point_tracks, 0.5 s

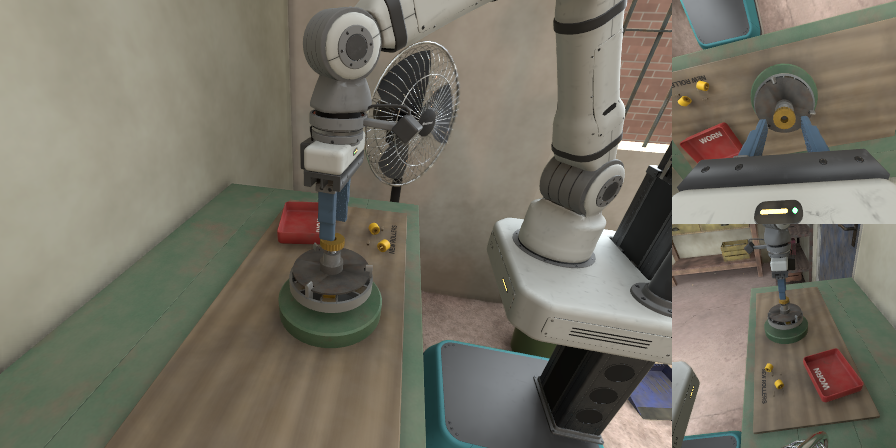R -3 -3 483, -4 87 50, -31 46 -83, 48. Camera 413, 3 -87 -50
0: (336.4, 137.4, 0.423)
1: (340.2, 210.4, 0.511)
2: (325.1, 232.1, 0.455)

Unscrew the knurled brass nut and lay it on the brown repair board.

0: (335.0, 154.8, 0.436)
1: (338.5, 223.6, 0.523)
2: (323.6, 246.0, 0.466)
